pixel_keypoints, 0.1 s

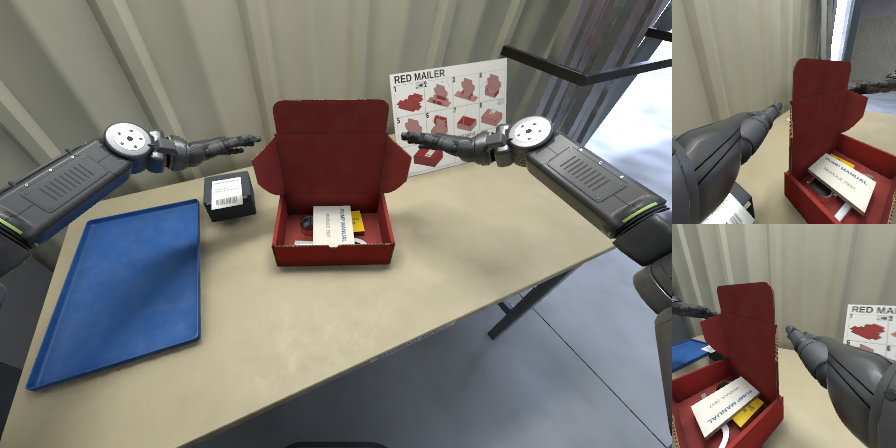R 176 -122 600, -70 58 42, -38 -80 46, 25, tips 47 87 62, 23 120 82, 3 129 86, -15 122 82, -33 103 71. L -192 -114 592, 70 55 45, -33 82 -48, 24, tips 46 -87 63, 22 -118 84, 4 -129 85, -14 -121 82, -33 -102 73. Base. Head 0 47. Camera 1336, 0 -68 -73

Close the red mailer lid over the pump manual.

R624337523583410536573391522t501500500i501499499m501499501r500499501 L361343524404417532417392525t500500500i500498497m500500501r500500501l500499498 B500500500 E499500
